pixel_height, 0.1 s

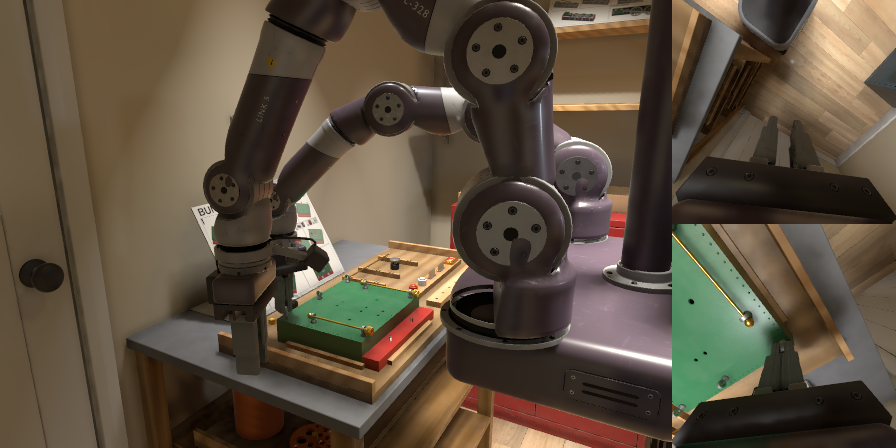R -117 398 925, 0 100 0, -85 0 -53, 5. L -115 315 564, 0 100 0, -16 0 -99, 20. Base. Camera 494, -1 24 97, 100 3 0

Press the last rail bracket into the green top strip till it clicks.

R282306092500484500495 L251358179500500500500 B500500500
